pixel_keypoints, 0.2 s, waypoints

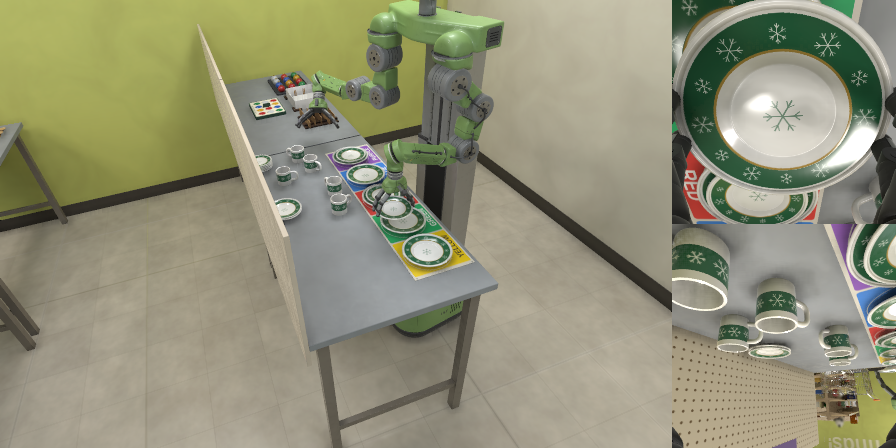R -95 -484 2185, -5 100 -6, 98 4 -17, 126, tips 18 -101 127, 18 102 128, -18 102 128, -18 -102 129. L 229 -68 1716, 5 76 65, -94 25 -21, 126, tips 19 74 145, 18 -76 145, -18 -76 145, -18 74 145. Base. Camera 1919, -7 -79 -61

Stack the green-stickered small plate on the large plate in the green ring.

R482322500467356500494356500t500500500i500500500m500500500r500500500 L565441510548485508579473506t500490503i500513505m500515505r500487504 B500500500
